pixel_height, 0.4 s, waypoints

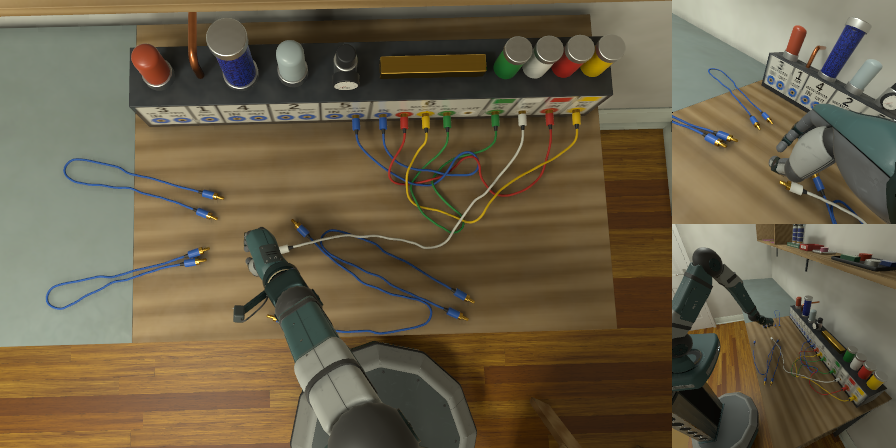R -158 1184 96, -35 94 -2, -17 -4 98, 2, tips 16 34 123, 16 58 123, 7 44 70. Base. Camera 1276, 1 99 13, 100 -1 0

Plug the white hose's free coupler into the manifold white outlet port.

R282246049500512499511t498493502i498508502m500499503 B500500500
